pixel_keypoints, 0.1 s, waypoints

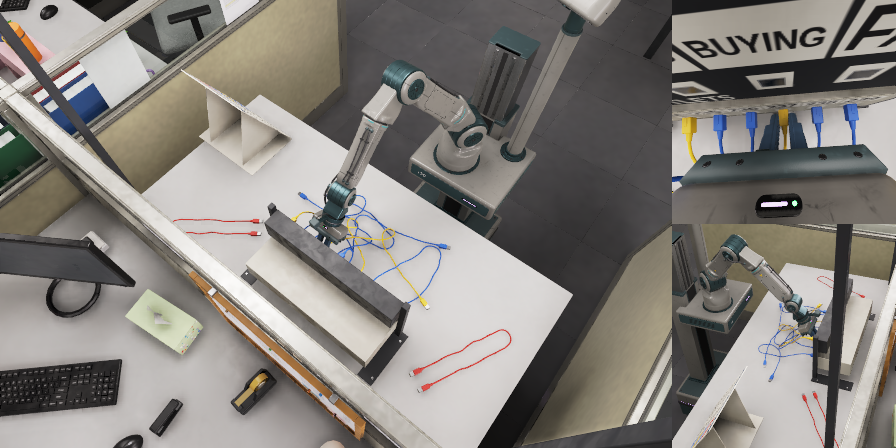R -50 84 1480, -30 77 56, -77 -55 34, 13. Base. Camera 1431, -4 -48 -88

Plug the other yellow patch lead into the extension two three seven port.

R494494501488543499479532501 B500500500
